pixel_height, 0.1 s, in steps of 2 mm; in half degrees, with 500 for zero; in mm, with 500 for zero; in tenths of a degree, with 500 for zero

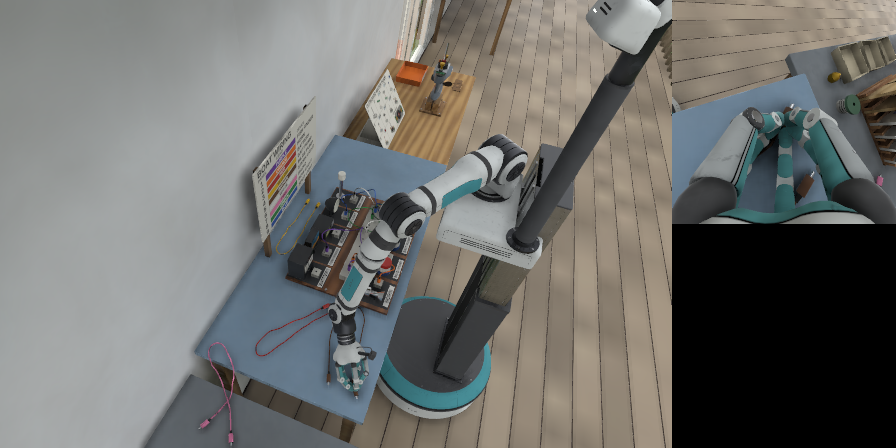R 117 1370 492, 19 70 -69, -97 22 -5, 7, tips 0 -10 146, 10 -3 145, 6 9 145, -6 11 146, -11 -5 146. Base. Camera 2196, 3 76 65, 100 -4 0

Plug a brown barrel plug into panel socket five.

R354383418509498510494t500505497i495502497m497495497r503493496l508504496 B500500500
